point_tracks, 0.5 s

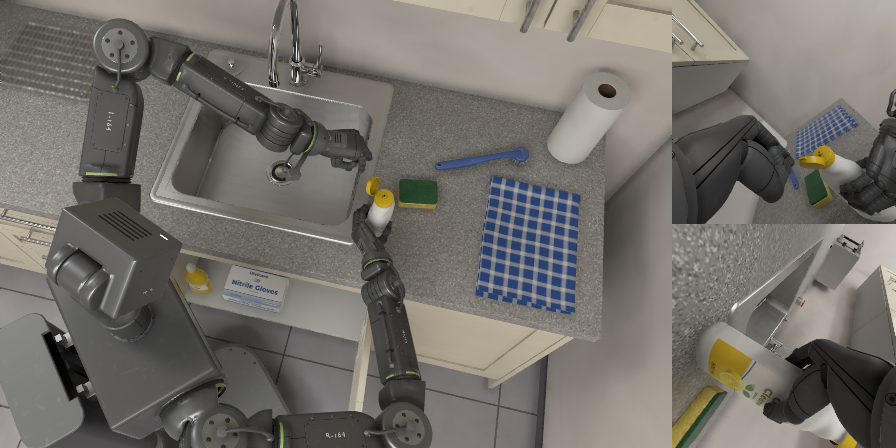R 95 -11 1284, 48 -63 61, -86 -46 20, 40, tips 13 13 105, 18 65 105, 3 66 105, -11 66 102, -23 65 92. L 48 -111 1143, 35 40 85, -94 17 30, 0, tips 18 -38 68, 14 -40 104, 5 -37 62, -9 -34 55, -19 -33 50. Camera 2165, 3 -43 -90
0: (352.4, 253.5, 1.211)
1: (388.6, 224.5, 1.278)
2: (365.3, 212.3, 1.290)
3: (0.013, 0.013, 0.105)
4: (0.018, 0.065, 0.105)
5: (0.003, 0.066, 0.105)
6: (-0.011, 0.066, 0.102)
7: (-0.023, 0.065, 0.092)
10: (338.6, 136.7, 1.041)
11: (354.3, 169.0, 1.146)
12: (363.7, 166.9, 1.140)
13: (0.018, -0.038, 0.068)
14: (0.014, -0.040, 0.104)
15: (0.005, -0.037, 0.062)
16: (-0.009, -0.034, 0.055)
17: (-0.019, -0.033, 0.050)

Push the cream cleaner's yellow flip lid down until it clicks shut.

0: (352.5, 253.4, 1.212)
1: (385.7, 222.9, 1.280)
2: (368.2, 213.7, 1.289)
3: (0.014, 0.036, 0.099)
4: (0.018, 0.053, 0.103)
5: (0.003, 0.059, 0.104)
6: (-0.010, 0.062, 0.101)
7: (-0.023, 0.064, 0.092)
10: (352.4, 155.9, 1.067)
11: (366.6, 185.7, 1.172)
12: (375.8, 183.8, 1.166)
14: (0.014, -0.041, 0.105)
15: (0.005, -0.037, 0.063)
17: (-0.019, -0.033, 0.051)
